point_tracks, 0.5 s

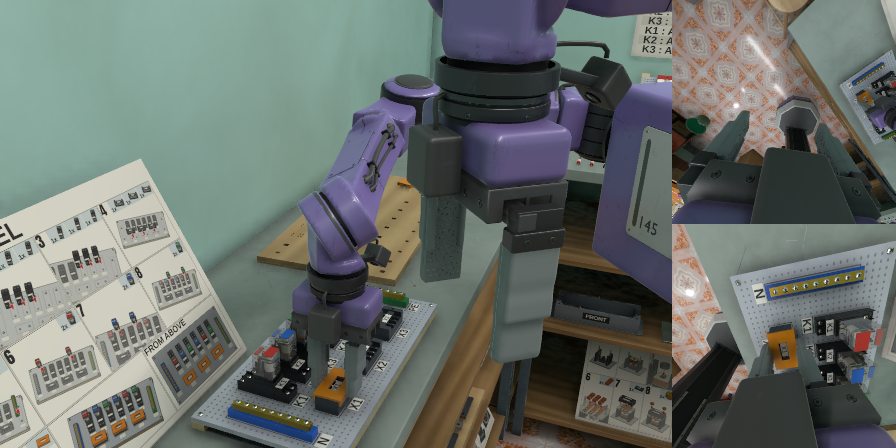R 1 187 840, -1 92 39, -92 -16 37, 34. L 90 47 452, 0 92 39, -28 -38 88, 94. Camera 549, 1 -92 -39
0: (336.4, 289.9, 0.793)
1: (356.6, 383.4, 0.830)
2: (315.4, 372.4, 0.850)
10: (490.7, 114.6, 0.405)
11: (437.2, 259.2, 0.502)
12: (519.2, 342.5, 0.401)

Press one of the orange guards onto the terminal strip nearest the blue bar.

0: (336.2, 287.8, 0.792)
1: (362.4, 383.0, 0.826)
2: (309.7, 369.1, 0.851)
10: (492.1, 113.4, 0.405)
11: (438.2, 258.3, 0.502)
12: (520.5, 341.3, 0.401)
